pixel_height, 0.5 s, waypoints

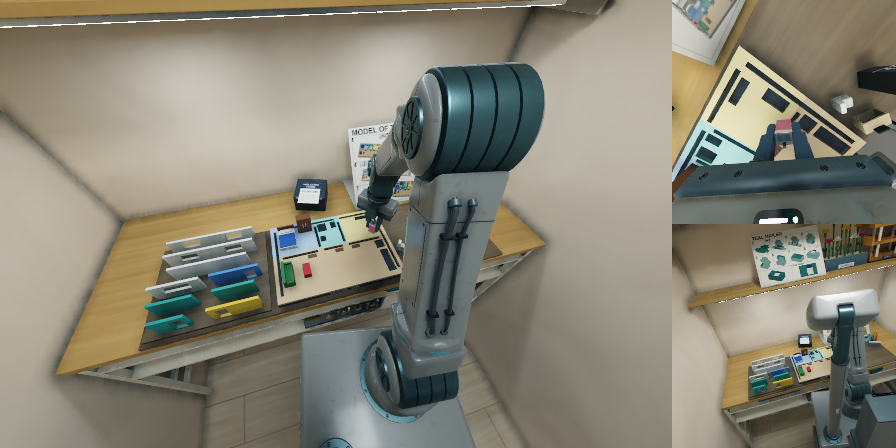R 123 561 475, 1 100 0, 83 0 -55, 22. Base. Camera 645, 0 76 65, 100 0 0

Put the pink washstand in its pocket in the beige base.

R329227083500578500492
